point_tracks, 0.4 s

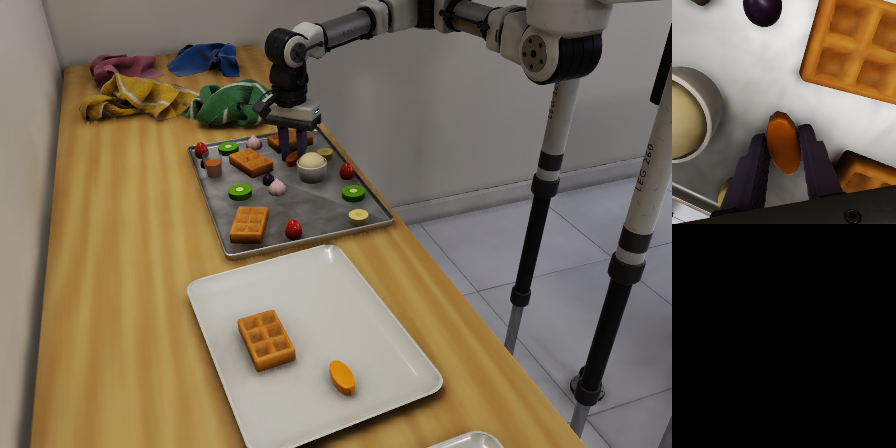R -87 -141 1245, 2 83 55, -92 -20 33, 26. Base. Camera 583, -2 -84 -55
0: (289.3, 100.0, 1.179)
1: (302.7, 156.8, 1.238)
2: (282.9, 153.2, 1.253)
base: (0.000, 0.000, 0.000)

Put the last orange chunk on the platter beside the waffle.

0: (288.4, 86.6, 1.158)
1: (302.1, 144.9, 1.217)
2: (282.0, 141.6, 1.231)
